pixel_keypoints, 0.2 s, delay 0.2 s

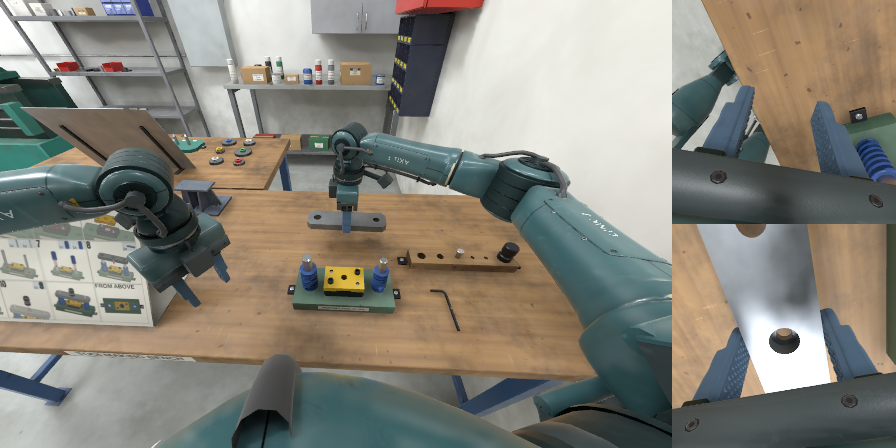R 29 -11 592, 0 75 66, -8 66 -75, 56. L -222 109 391, 0 75 66, 56 -55 62, 47. Base. Head -13 41. Camera 473, 0 -75 -66

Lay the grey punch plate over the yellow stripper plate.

R502422296502480327501509324 L340520497389573498354614498 B500500500 E500500
